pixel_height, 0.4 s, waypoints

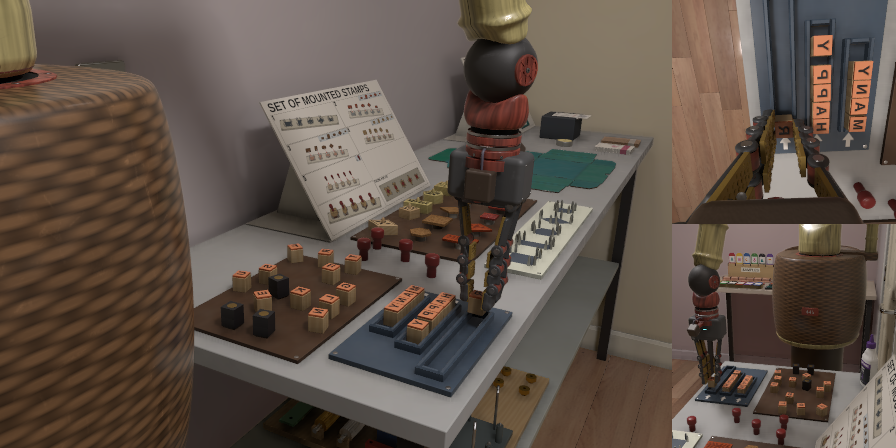R 188 344 770, -1 100 0, -86 -1 51, 19. Camera 395, 0 32 95, 100 -1 0

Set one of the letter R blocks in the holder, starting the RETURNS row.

R479288049500500500492
